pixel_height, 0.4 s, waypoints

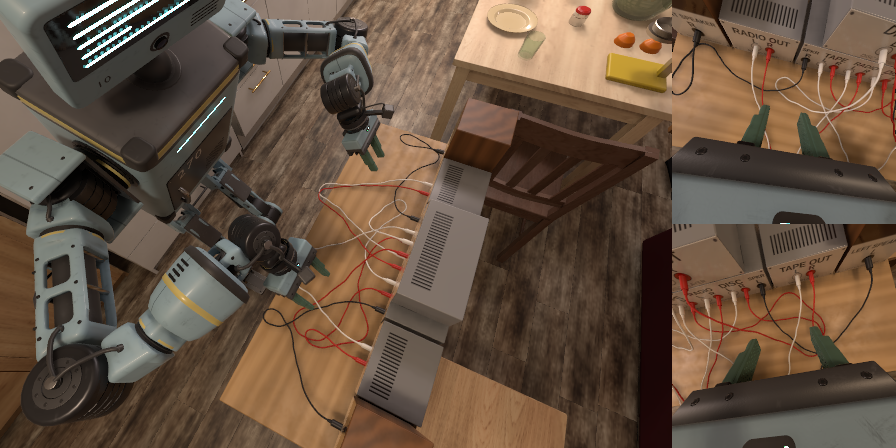R -59 658 166, 45 87 -22, -41 -1 -91, 70. L 94 659 514, 46 87 -21, -41 0 -91, 40. Base. Camera 844, -2 90 44, 100 2 0

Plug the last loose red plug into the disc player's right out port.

done
